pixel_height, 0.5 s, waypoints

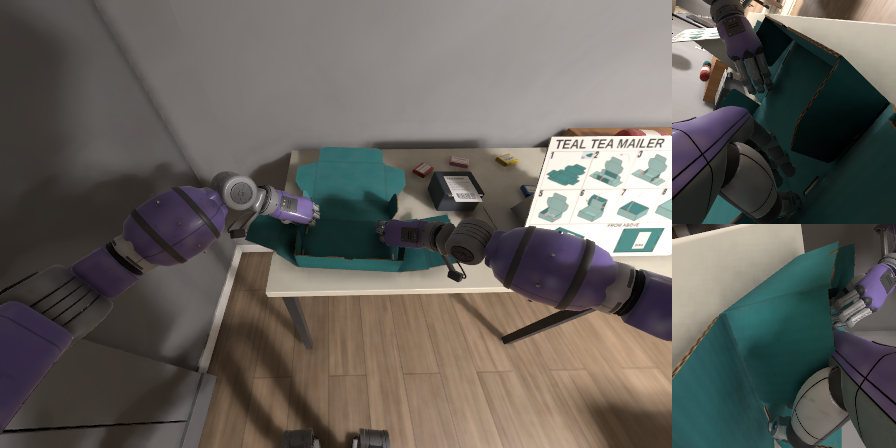R 157 496 384, 3 70 71, -100 0 4, 17, tips 14 32 123, 22 64 125, 4 63 125, -13 64 122. L -92 471 405, 2 88 47, -100 -1 6, 15, tips 15 -31 125, 22 -63 126, 4 -60 125, -13 -63 122. Base. Head 0 50. Camera 519, 0 77 64, 100 0 0

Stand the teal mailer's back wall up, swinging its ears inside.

R392234020506502500523t501485501i499506500m500508500r500507500 L303202065471500502512t500505500i499495500m500493500r500495499 B500500500
